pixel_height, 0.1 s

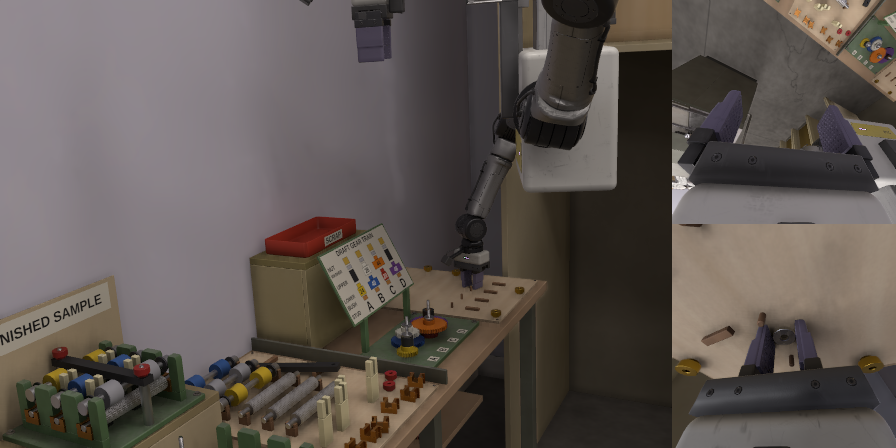R 359 743 2205, 0 100 0, -71 0 70, 28. L 59 26 1225, 0 100 0, 17 0 98, 94. Base. Camera 756, -2 23 97, 100 7 0

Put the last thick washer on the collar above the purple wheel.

R471282013500500500472
